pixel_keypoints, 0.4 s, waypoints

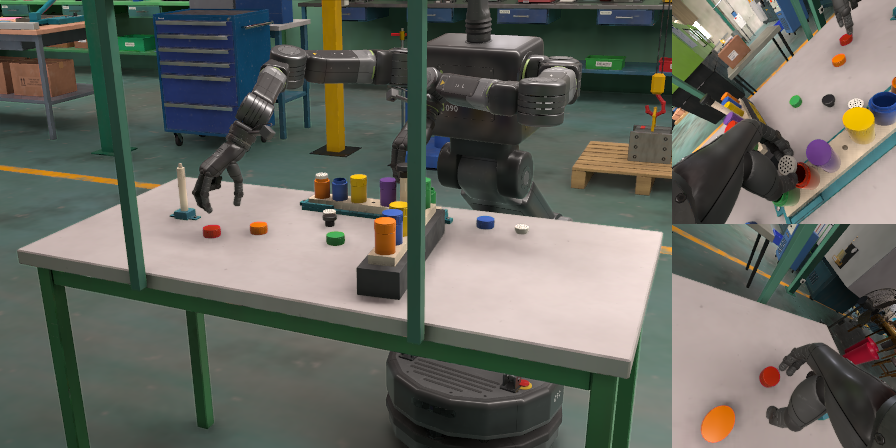R -260 -47 1823, 4 94 34, -86 20 -46, 55, tips 15 12 124, 24 82 125, 6 82 125, -10 40 66, -22 40 59. L 163 -112 1859, 2 94 33, 55 -29 78, 23, tips 15 -25 124, 24 -62 126, 6 -64 125, -10 -43 56, -22 -42 51. Base. Camera 632, -3 -94 -34

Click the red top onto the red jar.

R371413496391484497358494494t500500500i500500500m500500500r500500500l500500499 L571354507573427503568431510t502479494i497514495m500508497r500500500l500500500 B500500500
